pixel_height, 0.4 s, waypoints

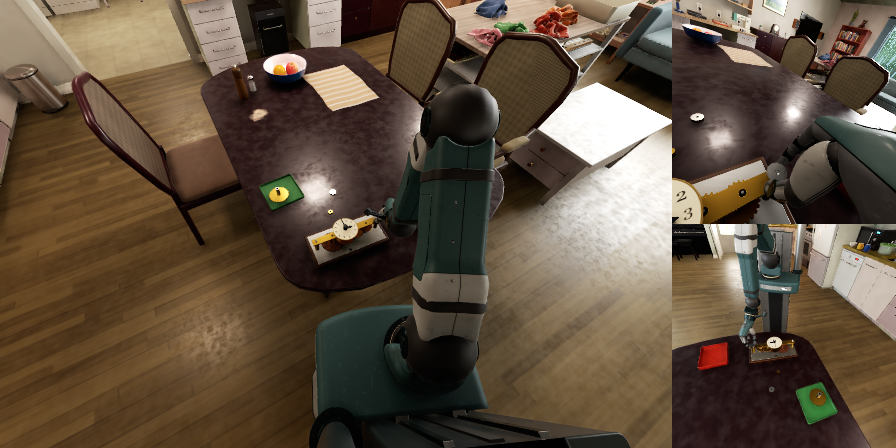R 151 767 525, -33 92 20, 49 -2 87, 11, tips 15 27 124, 15 64 126, 7 43 73. Base. Camera 863, 0 84 54, 100 0 0

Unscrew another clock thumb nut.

R377215096495487489489t502524492i504476491m500500496
